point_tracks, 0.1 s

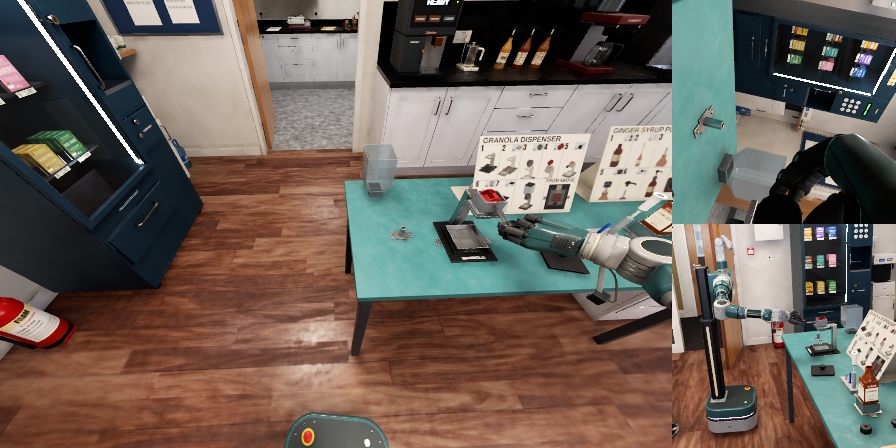R 468 13 597, -6 -33 94, -99 -7 -9, 31, tips 15 22 124, 23 67 126, 6 69 125, -10 43 56, -22 42 51. Base. Camera 642, 0 -69 -72
0: (554.7, 247.2, 0.484)
1: (519.3, 228.6, 0.600)
2: (501.6, 227.2, 0.595)
3: (0.015, 0.022, 0.124)
4: (0.023, 0.067, 0.126)
5: (0.006, 0.069, 0.125)
6: (-0.010, 0.043, 0.056)
7: (-0.022, 0.042, 0.051)
base: (0.000, 0.000, 0.000)

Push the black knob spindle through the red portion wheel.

0: (552.4, 245.0, 0.488)
1: (515.2, 226.7, 0.603)
2: (502.7, 225.7, 0.600)
3: (0.017, 0.053, 0.113)
4: (0.021, 0.051, 0.121)
5: (0.006, 0.054, 0.119)
6: (-0.010, 0.044, 0.056)
7: (-0.021, 0.041, 0.052)
